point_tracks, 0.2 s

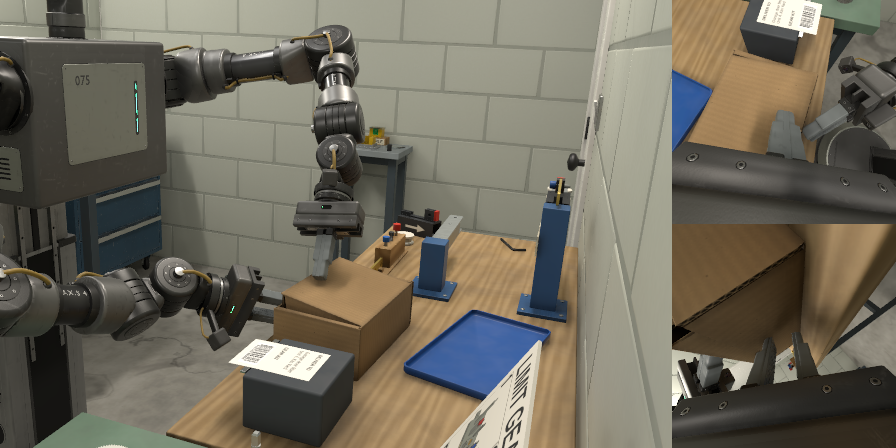R -80 146 1075, 85 24 48, -44 81 38, 22. L -26 78 1042, -15 90 -40, -95 -2 32, 0. Base. Camera 482, 4 -96 -27
0: (221.3, 296.7, 1.018)
1: (292.7, 300.0, 1.067)
2: (282.4, 319.0, 1.083)
10: (330.8, 205.4, 1.090)
11: (313.6, 270.5, 1.045)
12: (325.1, 271.0, 1.039)
base: (0.000, 0.000, 0.000)

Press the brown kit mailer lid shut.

0: (221.5, 296.9, 1.018)
1: (292.9, 300.2, 1.067)
2: (282.6, 319.1, 1.083)
10: (331.1, 209.5, 1.092)
11: (313.9, 274.7, 1.047)
12: (325.7, 275.3, 1.040)
